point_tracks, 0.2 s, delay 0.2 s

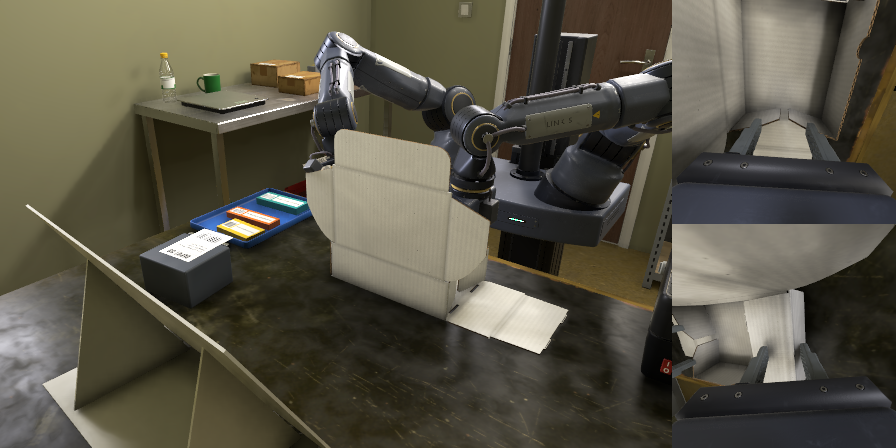R 51 12 1026, 23 96 15, -74 8 67, 45. L 220 58 901, 1 91 41, 62 -33 71, 63. Base. Camera 515, -1 -91 -42
0: (346.9, 169.5, 1.008)
1: (374.1, 227.8, 1.004)
2: (348.5, 230.1, 1.048)
10: (469.2, 191.8, 0.852)
11: (472.6, 248.0, 0.931)
12: (451.2, 266.0, 0.871)
base: (0.000, 0.000, 0.000)

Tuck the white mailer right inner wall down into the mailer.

0: (372.2, 184.4, 1.013)
1: (370.8, 248.0, 1.011)
2: (345.7, 239.5, 1.045)
10: (469.2, 195.0, 0.852)
11: (472.8, 250.5, 0.932)
12: (451.4, 269.1, 0.873)
